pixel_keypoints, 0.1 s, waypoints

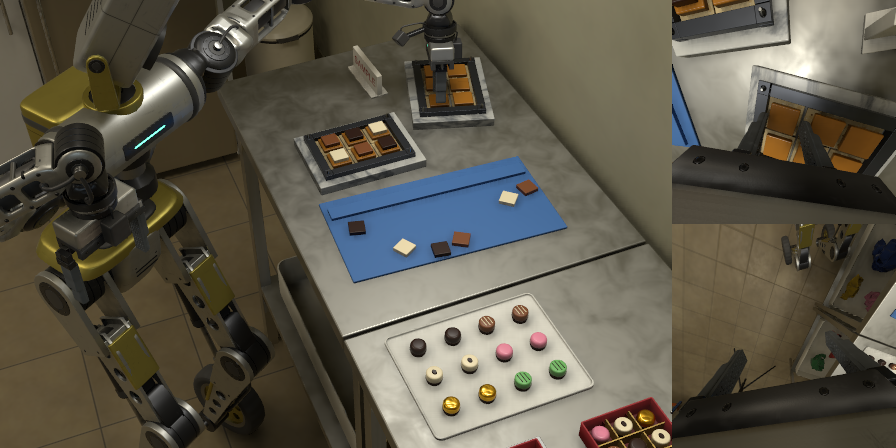R -316 62 1426, 4 72 69, 59 -58 57, 110. L 218 -279 2135, 5 84 54, -3 -54 84, 44. Base. Camera 1329, -4 -72 -69

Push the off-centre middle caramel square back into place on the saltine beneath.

R259470500 L601207504599277504602296504 B500500500
